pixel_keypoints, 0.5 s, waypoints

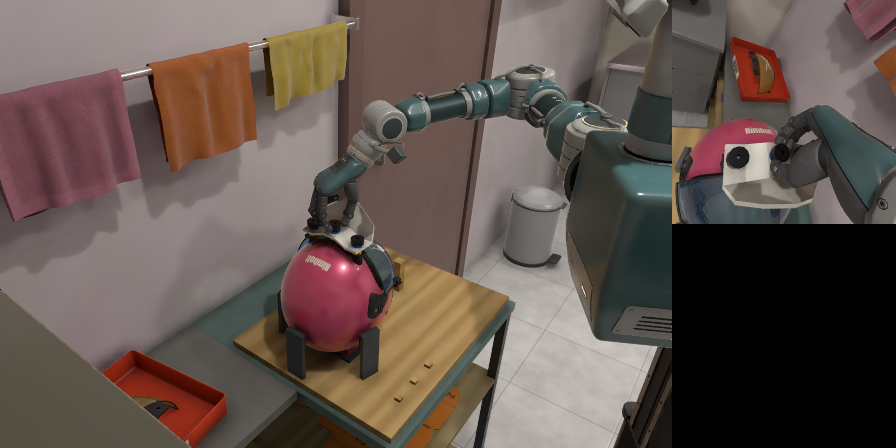R -1 -3 1100, 0 87 50, -94 17 -30, 21, tips 15 29 124, 24 64 126, 6 65 125, -10 42 56, -22 42 51. Base. Camera 1639, 0 -87 -50

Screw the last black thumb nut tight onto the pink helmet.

R499416499504500489492495509t501508498i499495499m500494498r499501499l501500500 B500500500
